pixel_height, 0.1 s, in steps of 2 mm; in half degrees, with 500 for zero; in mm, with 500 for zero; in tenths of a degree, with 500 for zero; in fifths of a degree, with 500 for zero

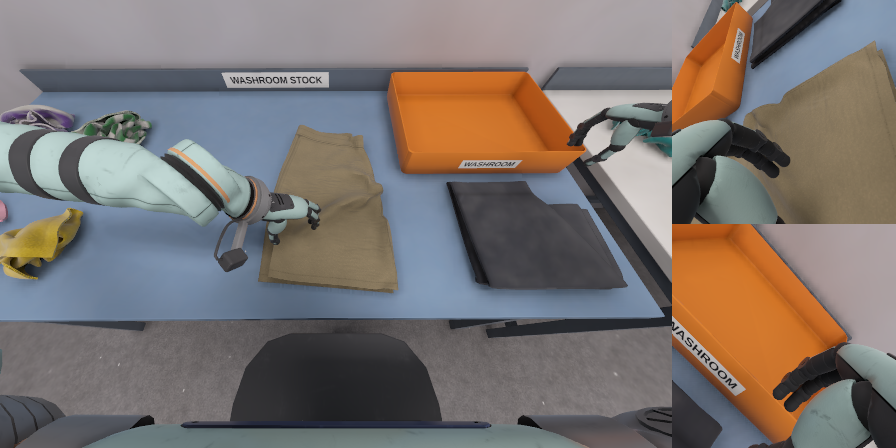R 479 311 335, 0 100 0, 0 0 100, 40, tips 13 13 105, 18 66 106, 3 65 105. L -77 373 190, -8 100 -1, -86 -7 -50, 62, tips 13 -2 105, 18 -76 105, 3 -77 105. Base. Head 0 49. Camera 1273, 0 87 48, 100 0 0

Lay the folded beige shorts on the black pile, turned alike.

R583149481500500500499t500499500i500500500m500501500 L280224453501485499499t500500500i500500500m500501499 B500500500
